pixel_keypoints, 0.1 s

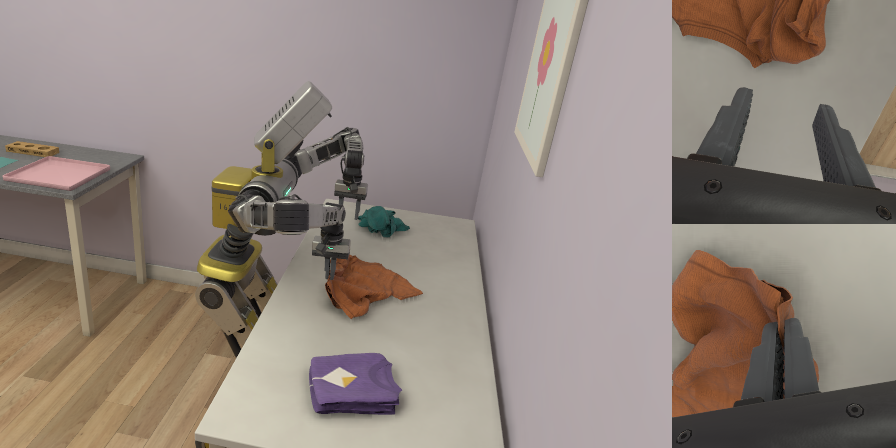R -19 159 1677, -5 90 42, -99 -11 11, 4. L 45 -33 1935, -8 91 41, -98 -15 14, 47. Base. Camera 1735, 8 -91 -41

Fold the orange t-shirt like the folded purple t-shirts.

R498504498500556499495556498 L517434507501479508525484506
